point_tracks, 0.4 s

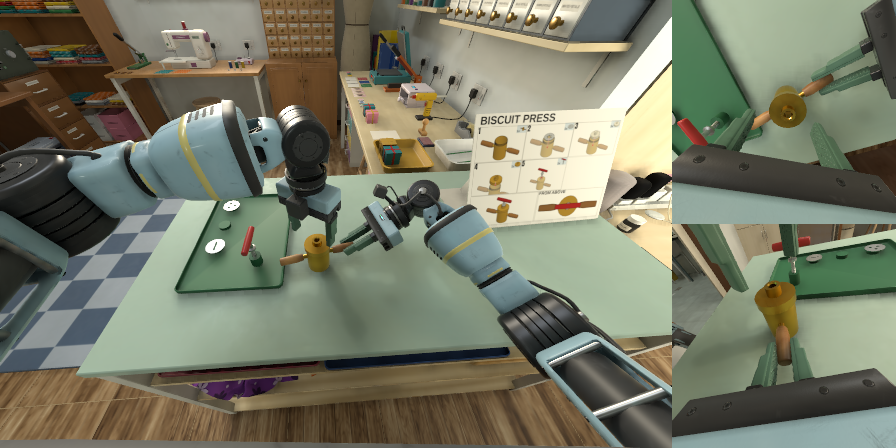R 28 54 549, -83 53 16, -31 -68 66, 19. L -50 17 479, 0 70 71, 86 36 -35, 78. Base. Camera 472, 0 -70 -71
0: (389.0, 218.8, 0.530)
1: (349.1, 251.0, 0.536)
2: (343.7, 239.2, 0.562)
10: (306.5, 184.7, 0.393)
11: (331.5, 239.6, 0.462)
12: (293.5, 222.7, 0.496)
base: (0.000, 0.000, 0.000)

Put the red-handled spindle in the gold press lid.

0: (388.7, 219.1, 0.530)
1: (348.0, 249.4, 0.540)
2: (344.3, 241.2, 0.558)
10: (280.6, 178.7, 0.384)
11: (316.3, 225.0, 0.473)
12: (265.0, 228.9, 0.466)
